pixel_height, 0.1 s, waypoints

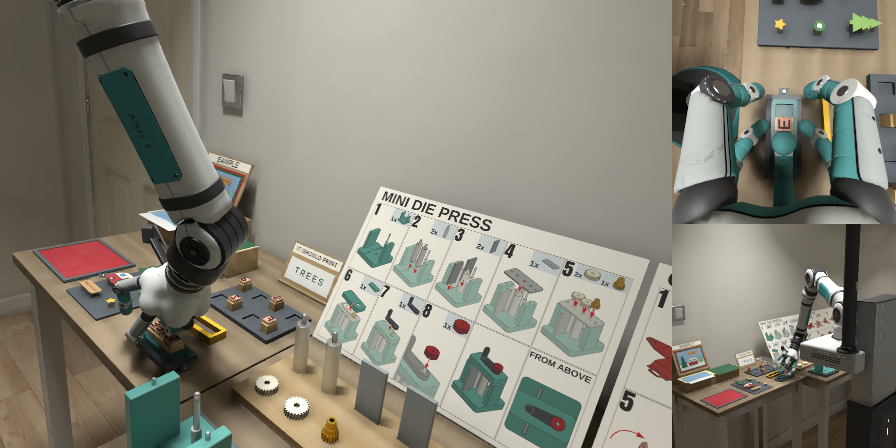R -248 386 595, -45 79 40, 88 48 5, 48, tips 0 -49 146, 47 -15 147, 15 21 147, 12 -17 93, -25 -8 147. Base. Camera 425, 3 30 95, 99 -11 0

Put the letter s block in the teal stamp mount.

R155319046500500500501t500500500i500500500m500501500r500500500l500500501 B500500500
